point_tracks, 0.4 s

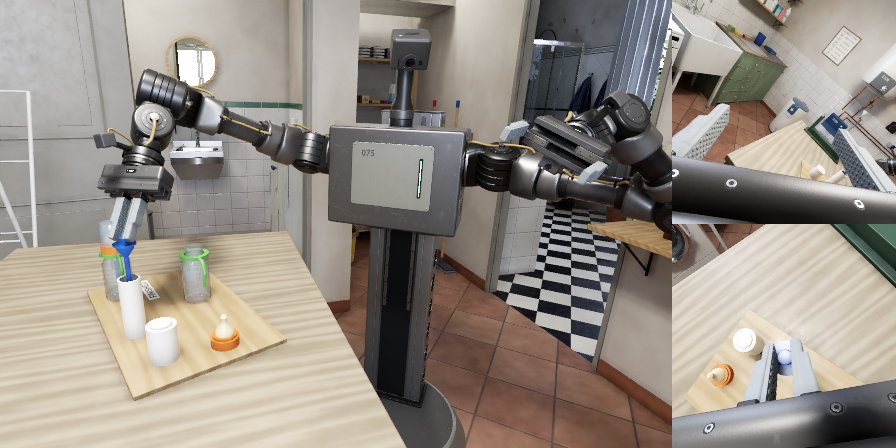R -361 16 694, -9 93 -34, -99 -5 11, 15. L 297 -100 583, -69 26 -68, -68 -58 46, 110. Base. Camera 428, 2 -96 -29
0: (139.5, 169.6, 0.735)
1: (131.3, 233.3, 0.692)
2: (112.0, 232.1, 0.696)
10: (569.1, 141.9, 0.665)
11: (504.5, 131.1, 0.613)
12: (587.8, 176.8, 0.554)
base: (0.000, 0.000, 0.000)

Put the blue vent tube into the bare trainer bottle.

0: (151.7, 114.2, 0.741)
1: (143.6, 173.9, 0.698)
2: (125.8, 173.1, 0.702)
10: (569.3, 142.0, 0.665)
11: (504.8, 131.1, 0.613)
12: (588.1, 176.9, 0.554)
